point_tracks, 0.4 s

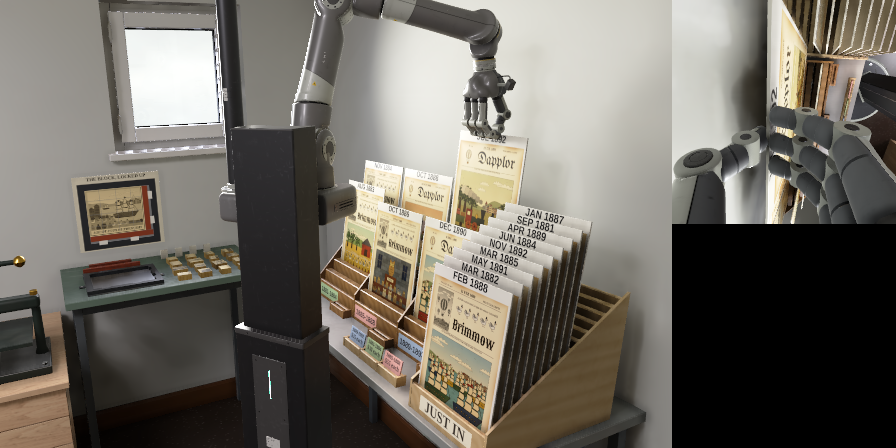R 418 -244 1613, 13 95 30, -89 24 -40, 0, tips 0 -26 176, 30 -6 167, 0 -6 167, -30 -6 167. Base. Camera 820, -3 -97 -23
0: (484.7, 90.1, 1.577)
1: (489.8, 133.7, 1.616)
2: (484.1, 135.0, 1.609)
3: (0.000, -0.026, 0.176)
4: (0.030, -0.006, 0.167)
5: (0.000, -0.006, 0.167)
6: (-0.030, -0.006, 0.167)
base: (0.000, 0.000, 0.000)

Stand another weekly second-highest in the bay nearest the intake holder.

0: (474.7, 110.3, 1.612)
1: (477.7, 152.3, 1.657)
2: (472.1, 153.6, 1.649)
3: (0.000, 0.000, 0.164)
4: (0.030, -0.020, 0.157)
5: (0.000, -0.020, 0.157)
6: (-0.030, -0.020, 0.157)
